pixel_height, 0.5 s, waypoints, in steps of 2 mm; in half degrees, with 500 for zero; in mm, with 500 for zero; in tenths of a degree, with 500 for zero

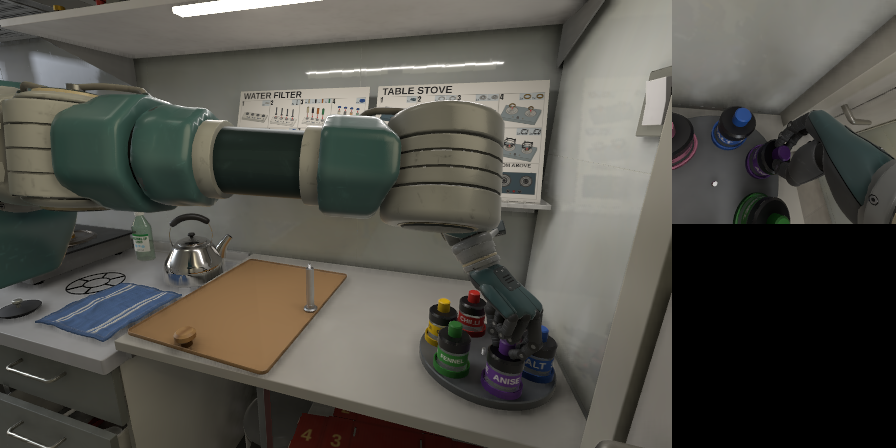R 291 341 477, 0 100 0, 60 0 -80, 16, tips 15 30 124, 24 60 125, 6 61 124, -10 43 56, -22 42 51. Base. Camera 1303, 0 27 96, 100 0 0

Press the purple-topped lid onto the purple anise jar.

R509332492499499500508t500497500i500504500m500505500r500500500l500500500 B500500500
